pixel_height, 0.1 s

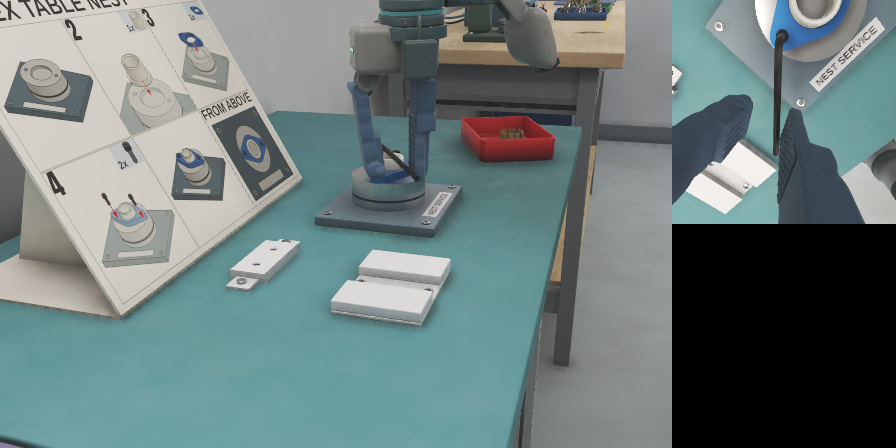R 74 217 751, 1 100 0, 99 -1 12, 28. Camera 297, -1 35 94, 100 2 0

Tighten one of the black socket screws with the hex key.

R388168079500536501500
